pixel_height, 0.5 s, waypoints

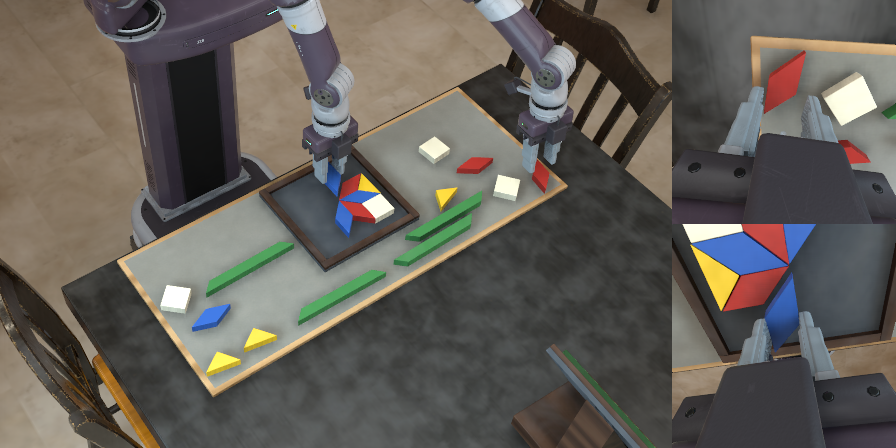R 28 1426 1264, 1 100 0, -81 0 -58, 30. L 440 1434 1308, 6 99 -10, -88 1 -48, 41. Base. Camera 1488, 2 78 62, 100 -3 0

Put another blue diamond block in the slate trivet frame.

R329175045500500500494 L538164038500501500500 B500500500
